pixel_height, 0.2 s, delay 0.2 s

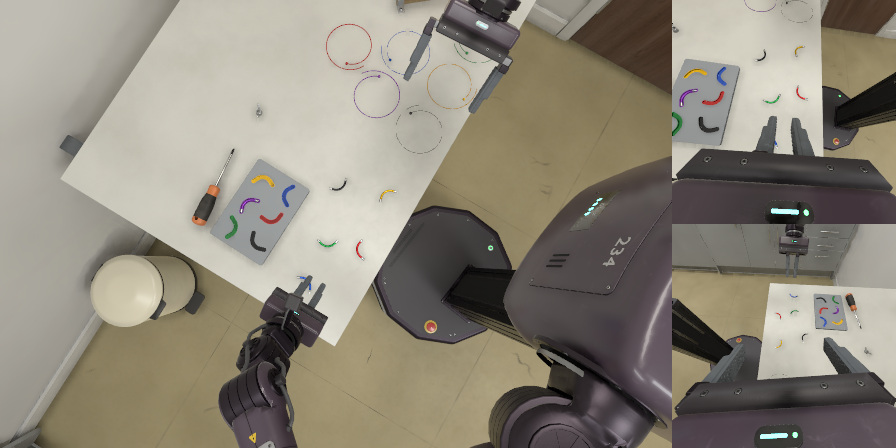R 176 620 280, -37 67 -65, -90 -9 42, 110. L -44 801 -53, 34 78 53, 86 -3 -50, 20. Camera 940, 0 100 9, 100 0 0

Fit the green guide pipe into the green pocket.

R442087320500500500500 L322269081496532506500
